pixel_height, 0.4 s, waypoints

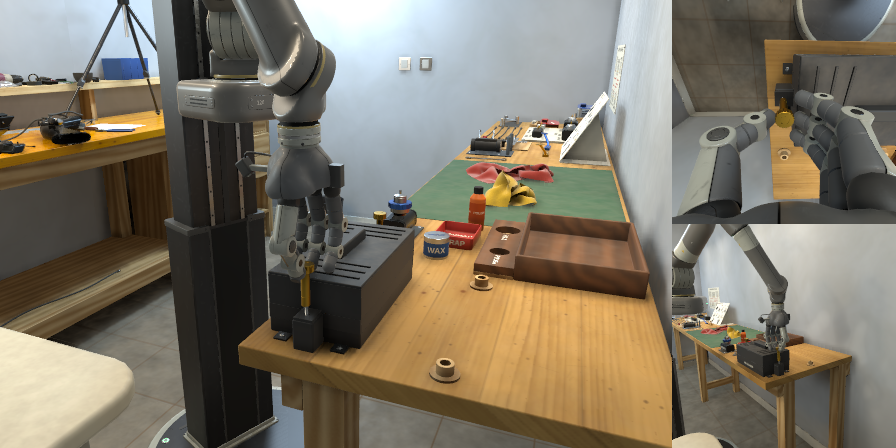R -48 295 746, 1 100 3, 43 -3 90, 22, tips 0 -23 176, 30 22 178, 0 23 178, -30 20 178. Base. Camera 440, 0 30 95, 100 0 0

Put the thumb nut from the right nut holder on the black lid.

R304263140500500500485t500502499i500500500m500496499r500500500 B500500500
